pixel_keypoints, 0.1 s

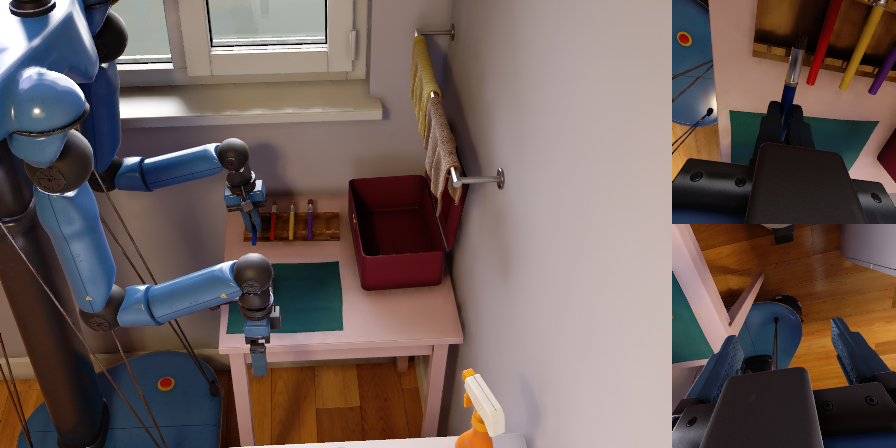R -156 261 1750, 0 75 66, 5 66 -75, 94. L -202 4 2098, 16 73 66, 99 -14 -7, 10. Base. Camera 1468, 0 -75 -66

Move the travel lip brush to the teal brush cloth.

R420627500 L409464482425519483416521482 B500500500
